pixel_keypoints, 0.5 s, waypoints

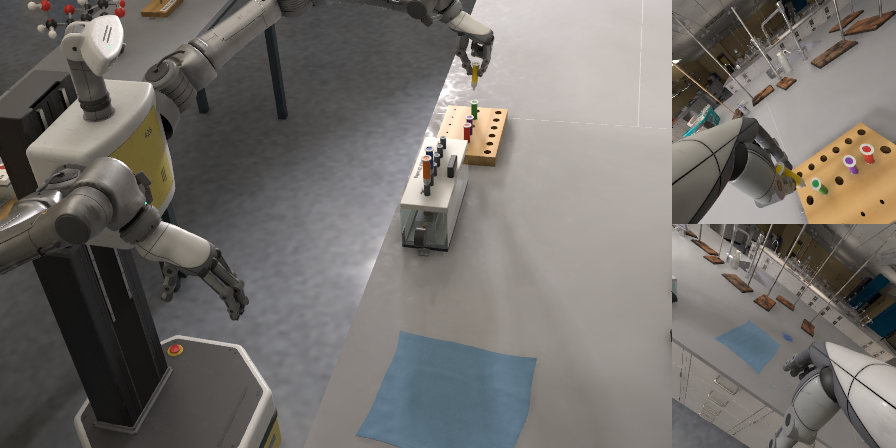R -206 113 1323, 9 79 61, 95 11 -28, 104, tips 9 -10 133, 25 112 135, 7 113 135, -11 113 131. L 346 -382 2112, 10 78 61, -95 -10 28, 1, tips 17 -39 134, 21 -63 136, 7 -49 67, -11 -47 60. Base. Camera 1184, -9 -78 -61

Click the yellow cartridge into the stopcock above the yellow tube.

R353518500333599500404615500 L627187438625257440630258441t503470487i503531485m500500500r500500500 B500500500
